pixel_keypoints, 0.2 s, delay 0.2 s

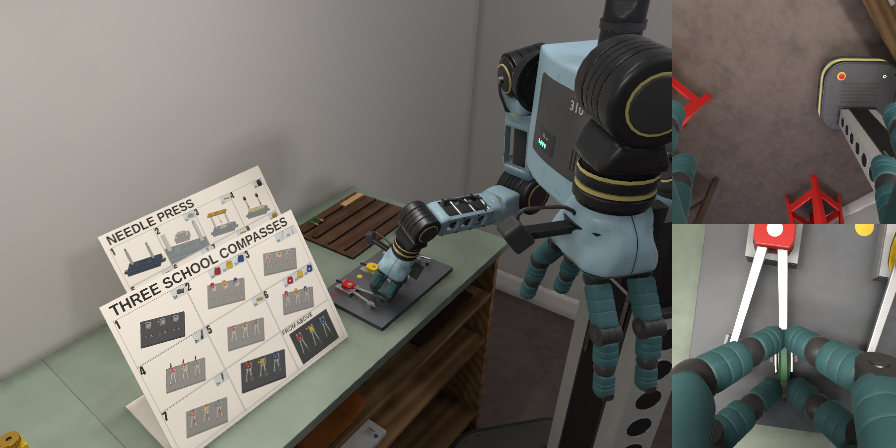R 108 153 1250, -27 71 66, 54 -45 71, 0, tips 19 -6 130, 19 7 131, -19 8 131, -19 -8 131. L 225 94 503, 5 86 51, -17 -49 85, 112, tips 19 66 131, 19 -66 131, -19 -66 131, -19 66 131. Base. Camera 814, -5 -86 -51

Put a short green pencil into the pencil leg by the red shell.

R564547500543605497549594504t500493500i500507500m500507501r500493500 L769482500707589500786731500 B500500500
